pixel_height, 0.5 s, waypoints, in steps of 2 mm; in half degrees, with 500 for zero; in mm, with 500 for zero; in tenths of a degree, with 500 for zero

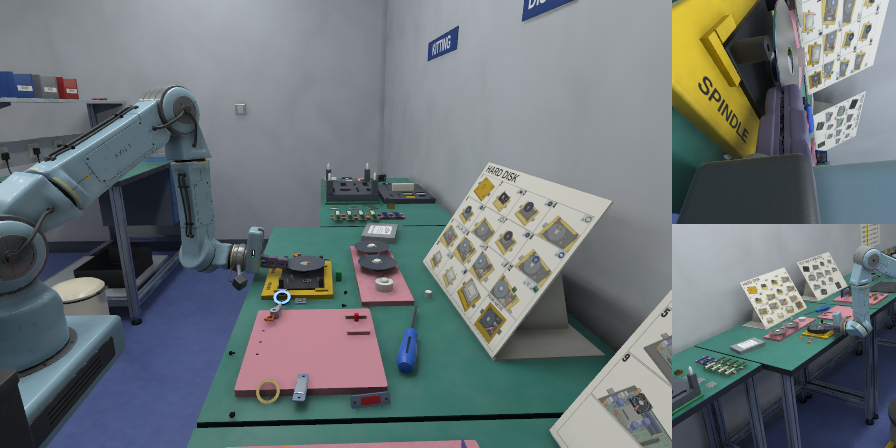R -128 363 887, 99 14 3, 14 -99 0, 1. Base. Camera 1219, 0 29 96, 100 0 0

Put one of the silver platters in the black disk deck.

R282263427500500501499
